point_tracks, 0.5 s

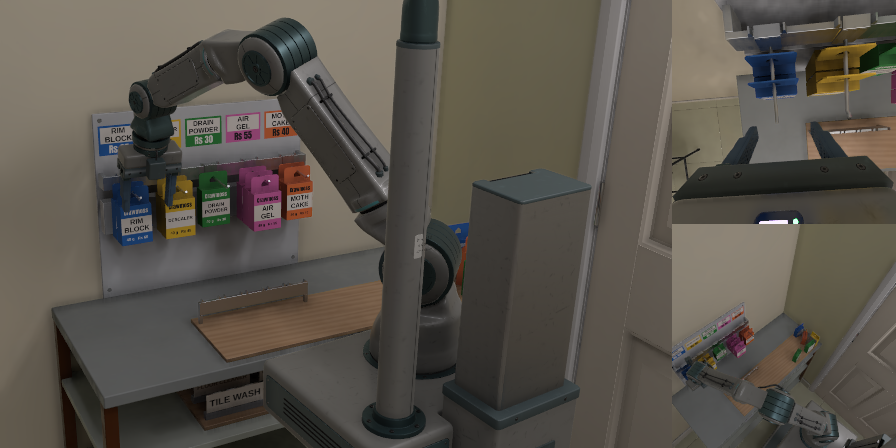R -366 -43 1700, -16 82 54, 87 -14 48, 75. Base. Camera 818, 3 -94 -34
0: (149.5, 147.0, 1.635)
1: (122.6, 204.0, 1.677)
2: (169.9, 197.8, 1.722)
base: (0.000, 0.000, 0.000)

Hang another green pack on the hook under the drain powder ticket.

0: (218.5, 150.4, 1.617)
1: (189.4, 208.5, 1.657)
2: (234.7, 201.6, 1.705)
